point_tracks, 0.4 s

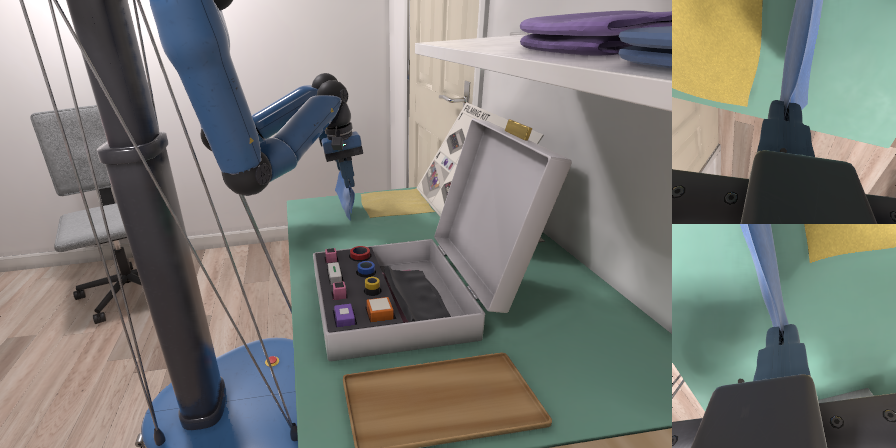R 35 -111 1142, 19 88 44, 97 -22 2, 2. L 16 -173 1272, 20 88 44, -97 23 -2, 2. Base. Camera 517, -6 -90 -43
0: (339.5, 136.8, 1.090)
1: (344.1, 181.7, 1.142)
2: (352.2, 179.8, 1.142)
10: (332.3, 124.0, 1.220)
11: (336.8, 164.8, 1.272)
12: (344.2, 163.1, 1.272)
base: (0.000, 0.000, 0.000)

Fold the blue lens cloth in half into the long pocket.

0: (352.0, 132.8, 1.038)
1: (359.1, 179.6, 1.090)
2: (366.8, 177.4, 1.090)
10: (343.0, 119.8, 1.169)
11: (349.9, 162.1, 1.221)
12: (356.7, 160.1, 1.221)
